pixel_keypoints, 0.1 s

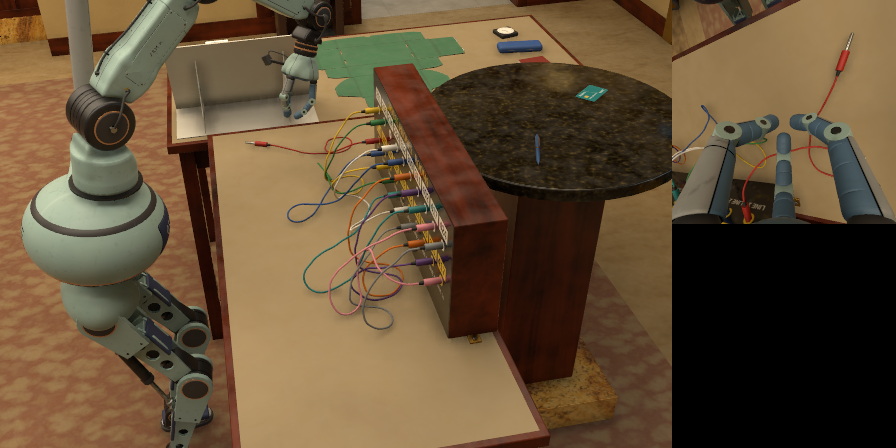R -115 -288 2035, -24 93 28, 51 -13 85, 16, tips 0 -15 146, 14 9 147, -14 8 147. Base. Camera 1085, -4 -81 -58

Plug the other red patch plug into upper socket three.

R468273506448337511456339506t500500500i500500500m500501500
